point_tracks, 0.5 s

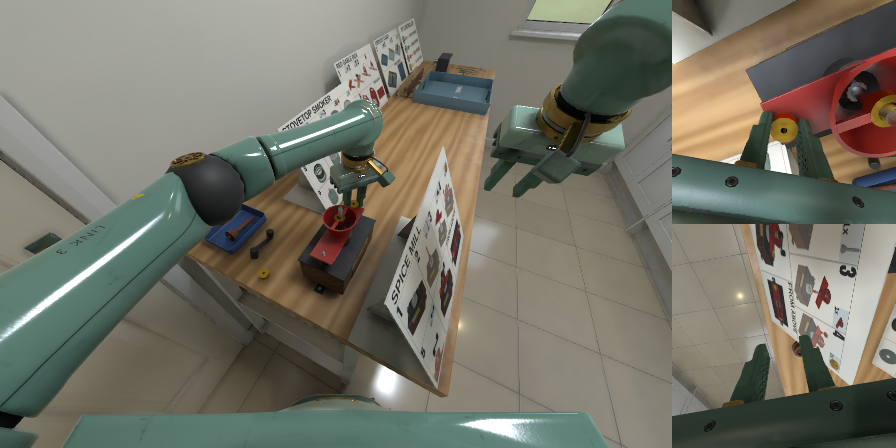R 276 -63 365, 10 43 90, -93 -29 24, 32. L 45 -52 581, 0 65 76, -90 34 -29, 26. Base. Head 0 49. Camera 1407, 0 -65 -76
0: (564.7, 123.5, 0.258)
1: (522.5, 188.3, 0.359)
2: (486.9, 180.4, 0.372)
10: (355.7, 163.7, 0.490)
11: (344.7, 205.9, 0.575)
12: (360.2, 200.3, 0.588)
base: (0.000, 0.000, 0.000)
head: (-0.005, 0.862)

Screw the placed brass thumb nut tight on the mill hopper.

0: (564.4, 123.5, 0.257)
1: (522.4, 188.3, 0.359)
2: (486.7, 180.4, 0.371)
10: (355.9, 163.3, 0.490)
11: (349.4, 201.2, 0.585)
12: (355.7, 204.6, 0.577)
head: (-0.003, 0.860)
